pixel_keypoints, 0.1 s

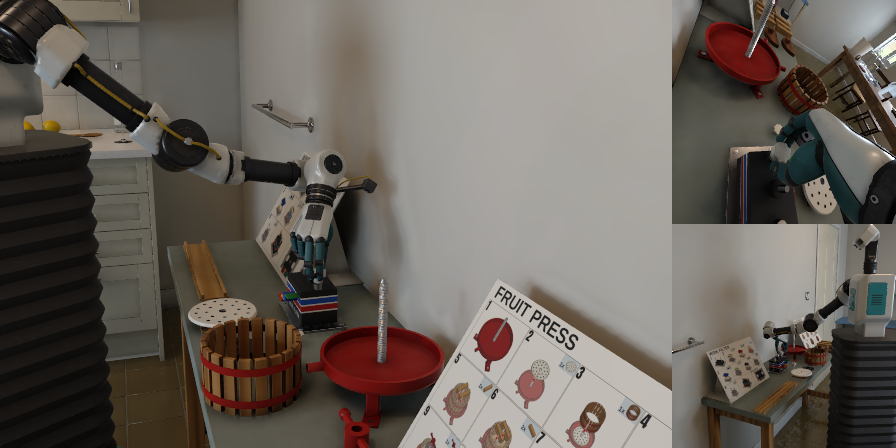R -36 97 1382, -2 96 27, -24 26 -94, 27, tips 15 25 124, 24 67 125, 6 68 125, -10 43 56, -22 42 51. Base. Camera 596, 1 -96 -27

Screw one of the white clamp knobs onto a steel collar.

R481485499481561502483574497t499496500i500503500m500504500r500500500l501499500 B500500500
